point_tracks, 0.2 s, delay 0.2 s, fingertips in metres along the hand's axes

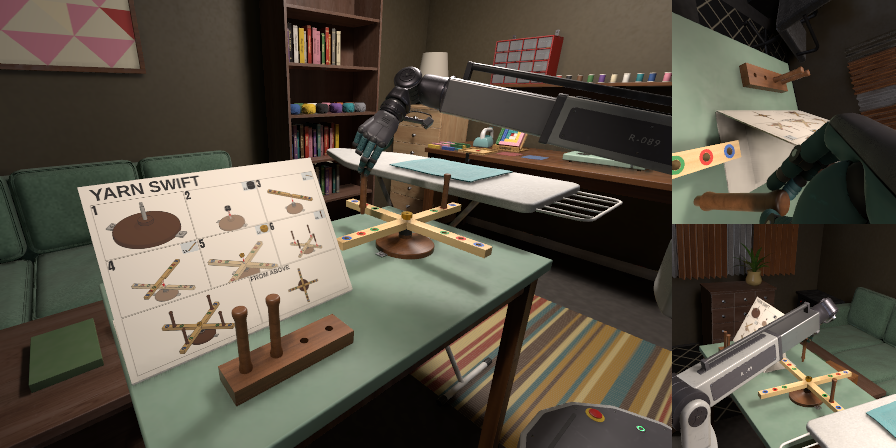R 73 -136 845, -41 79 45, -33 33 -88, 15, tips 15 32 122, 24 61 123, 7 63 123, -8 30 72, -17 31 64. Base. Camera 400, 0 -93 -36
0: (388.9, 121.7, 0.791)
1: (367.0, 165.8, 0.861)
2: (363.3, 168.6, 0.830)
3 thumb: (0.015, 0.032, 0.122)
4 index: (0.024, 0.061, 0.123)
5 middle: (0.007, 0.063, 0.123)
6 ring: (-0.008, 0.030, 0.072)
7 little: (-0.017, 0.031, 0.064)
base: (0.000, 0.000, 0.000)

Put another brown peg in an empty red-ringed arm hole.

0: (386.5, 119.7, 0.890)
1: (367.0, 159.2, 0.959)
2: (364.4, 160.5, 0.942)
3 thumb: (0.015, 0.034, 0.121)
4 index: (0.024, 0.060, 0.122)
5 middle: (0.007, 0.060, 0.122)
6 ring: (-0.009, 0.030, 0.071)
